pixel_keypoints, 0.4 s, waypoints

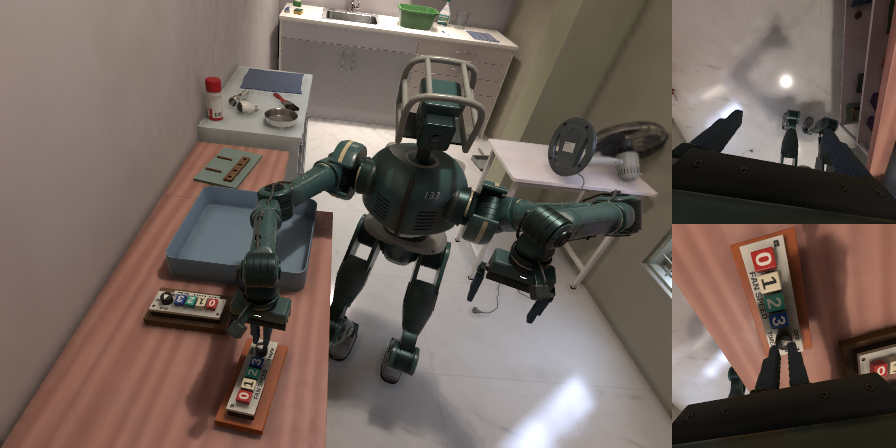R -160 245 833, -11 78 62, -98 -18 5, 12. L 339 167 798, -12 78 62, -92 -32 23, 110. Base. Camera 1630, 12 -78 -62

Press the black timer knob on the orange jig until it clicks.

R425583451443649453406637456 L687558500631602500695637500 B500500500
